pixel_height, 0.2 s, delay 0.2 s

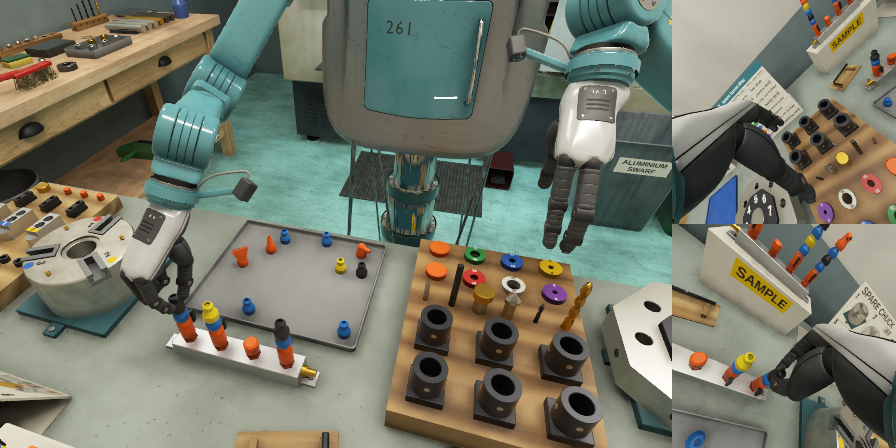R -232 419 354, 0 100 0, -53 0 -85, 3, tips 14 31 123, 16 55 125, 6 44 65. L 244 285 373, 0 100 0, 28 0 96, 96, tips 15 12 123, 21 -106 124, 4 -106 125. Base. Camera 533, -2 63 77, 100 2 0

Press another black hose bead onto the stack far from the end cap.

R173285134500498500512t500492501i499512500m500500502 L550206248
